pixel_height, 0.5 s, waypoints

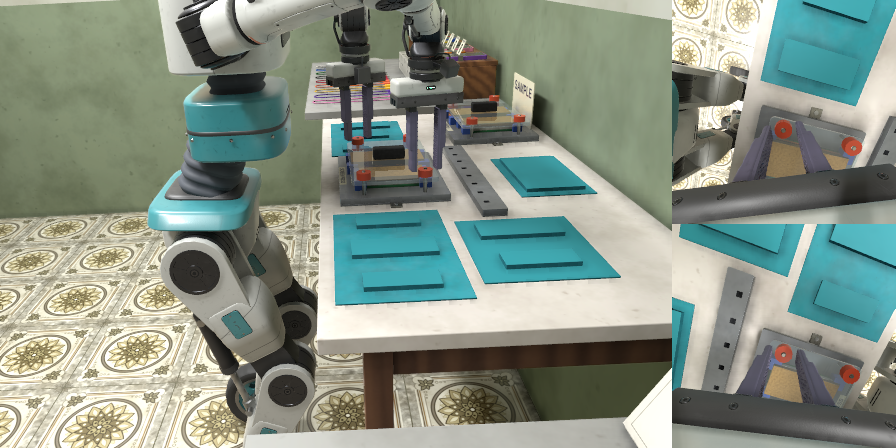R 158 365 1120, 0 100 0, -98 0 -19, 39. L 34 365 1370, 0 100 0, 91 0 41, 39. Base. Camera 437, -2 40 92, 100 5 0

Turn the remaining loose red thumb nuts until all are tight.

R404152096500428501500 L374122095500428500503 B500500500
